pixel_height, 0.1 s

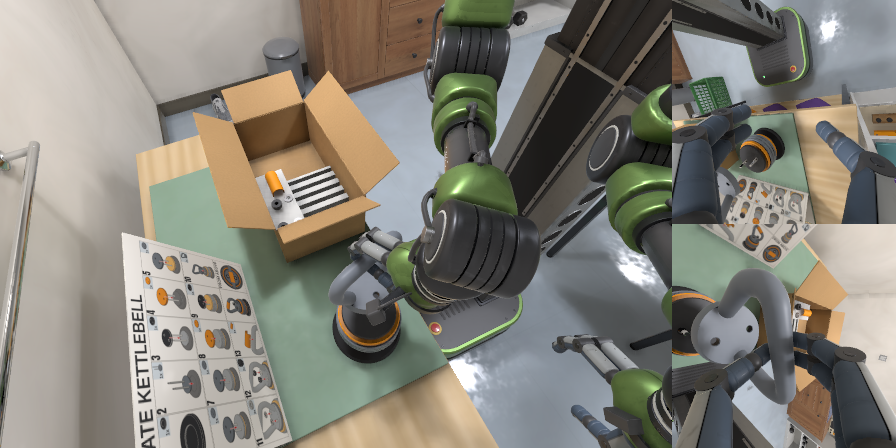R 24 451 234, -52 63 57, -43 -77 47, 14, tips 0 -18 144, 12 13 145, -12 13 145. L 308 513 69, -3 90 43, 6 43 -90, 70, tips 0 44 145, 12 -43 147, -12 -43 147. Base. Camera 776, -4 83 55, 100 5 0

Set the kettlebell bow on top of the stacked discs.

R375273303500503499486t500531483i500479490m500479490 L575378263500500500501t500500500i500500500m500500500 B500500500
